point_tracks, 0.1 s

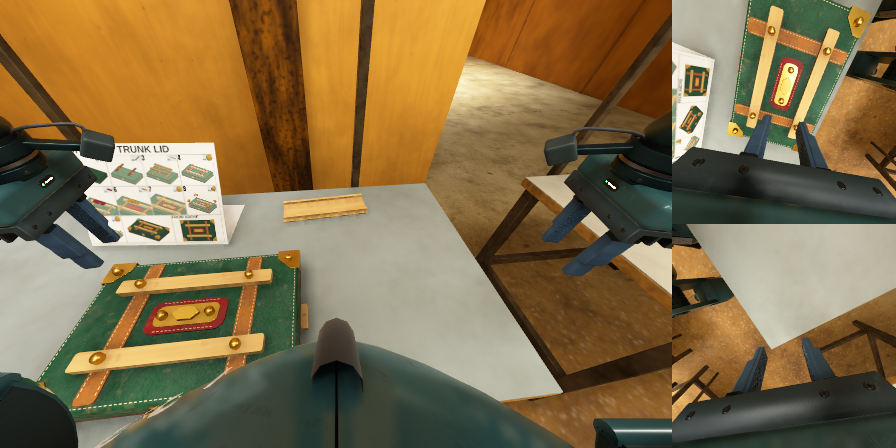R 322 37 315, -1 72 70, 18 -69 70, 49. L -332 32 312, 0 70 71, 17 70 -69, 35. Base. Head 0 45. Camera 548, 0 -71 -71
0: (648.1, 175.3, 0.231)
1: (578.6, 269.7, 0.290)
2: (551.8, 231.6, 0.339)
10: (6.8, 171.4, 0.227)
11: (84.9, 262.2, 0.293)
12: (107.3, 231.7, 0.332)
base: (0.000, 0.000, 0.000)
head: (0.002, 0.787)

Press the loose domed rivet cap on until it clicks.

0: (657.1, 172.0, 0.231)
1: (586.4, 266.8, 0.291)
2: (558.6, 229.3, 0.340)
10: (7.0, 171.4, 0.227)
11: (85.0, 262.2, 0.294)
12: (107.3, 231.6, 0.332)
head: (-0.001, 0.787)
